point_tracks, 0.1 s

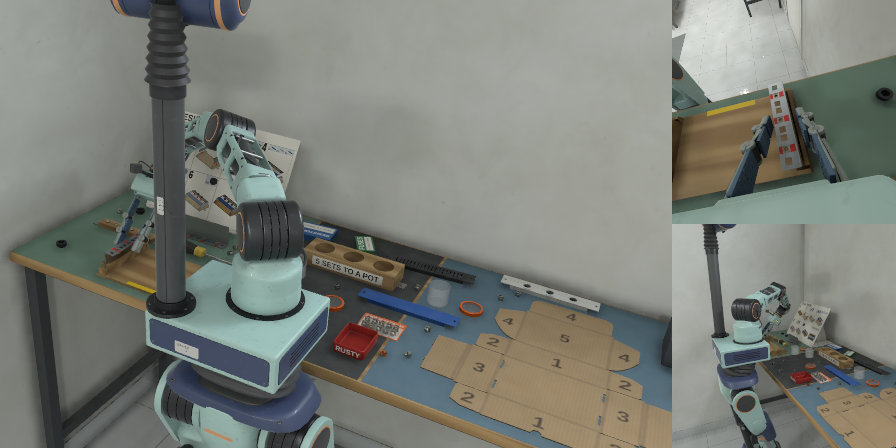R -520 42 1795, -37 91 -21, -90 -29 32, 42. Base. Camera 962, 9 -89 -45
0: (148.8, 197.1, 1.820)
1: (138.6, 243.5, 1.785)
2: (118.8, 236.2, 1.805)
base: (0.000, 0.000, 0.000)

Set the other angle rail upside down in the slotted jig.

0: (148.6, 190.7, 1.812)
1: (138.4, 237.2, 1.777)
2: (118.5, 230.0, 1.797)
